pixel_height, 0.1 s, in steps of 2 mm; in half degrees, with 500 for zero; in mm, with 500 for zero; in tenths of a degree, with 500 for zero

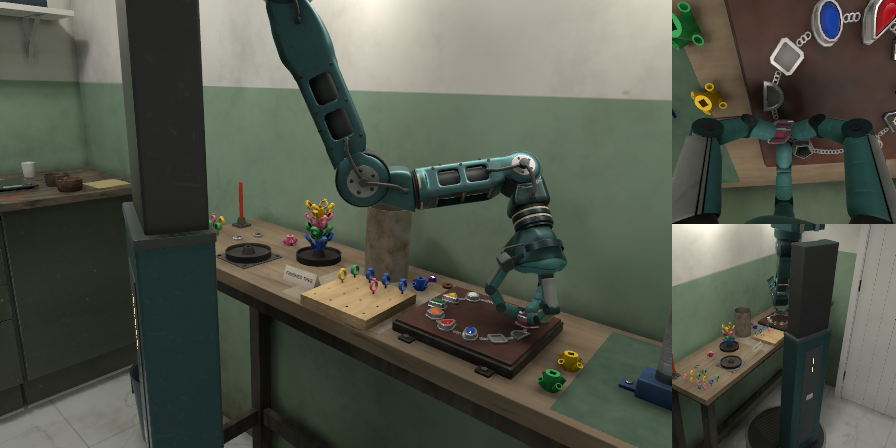R 327 366 751, 0 100 0, -21 0 98, 20, tips 0 -19 136, 16 9 137, -15 9 136. Base. Camera 1254, 1 27 96, 100 -3 0

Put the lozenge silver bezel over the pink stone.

R524321441500500500485t500503498i497497497m504496497 B500500500
